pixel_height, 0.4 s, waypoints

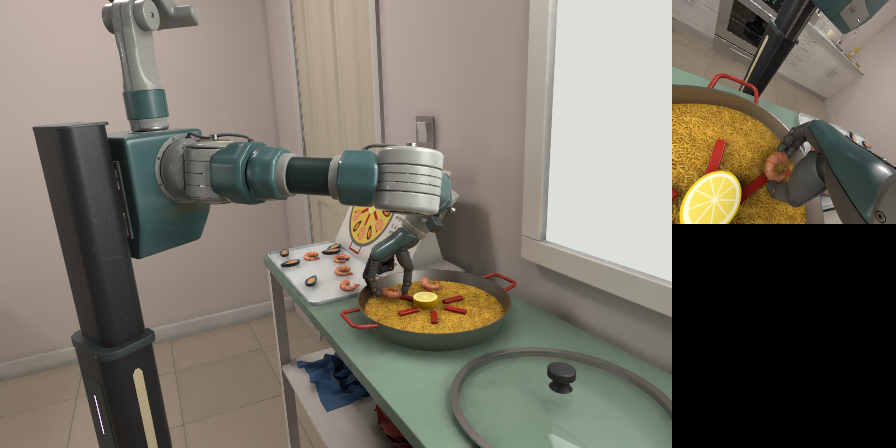R 87 431 972, -1 100 0, -100 -1 5, 42, tips 15 16 124, 24 73 126, 6 73 125, -10 41 60, -21 40 54. Base. Camera 475, -2 27 96, 100 7 0

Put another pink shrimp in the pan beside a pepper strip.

R381271077500490500503t500501500i500503500m500502500r500499503l500499502 B500500500
